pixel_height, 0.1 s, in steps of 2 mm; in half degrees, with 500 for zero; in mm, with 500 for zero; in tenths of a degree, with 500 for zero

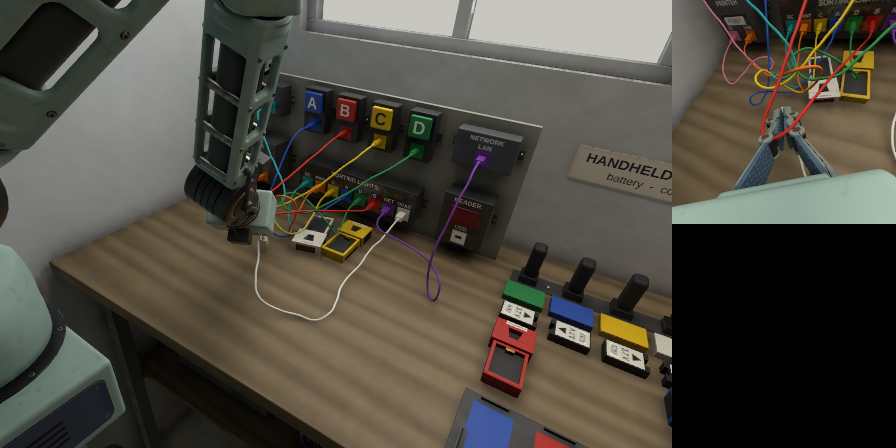R -119 415 656, 3 67 75, 100 0 -4, 2. Base. Camera 1307, 4 52 86, 100 -8 0

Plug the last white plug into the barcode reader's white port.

R256228446500499499498 B500500500
